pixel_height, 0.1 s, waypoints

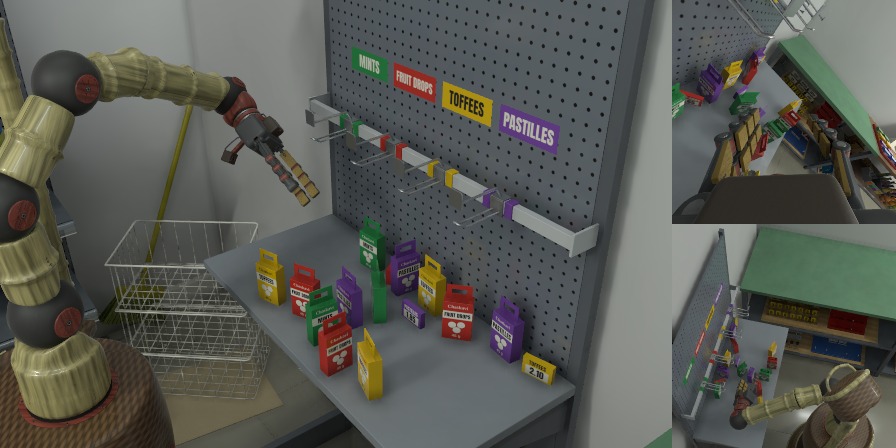R -99 659 1271, 55 46 -70, -34 -65 -69, 73. Base. Camera 924, -2 51 86, 100 4 0

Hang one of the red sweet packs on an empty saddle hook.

R300203252515513495500 B500500500
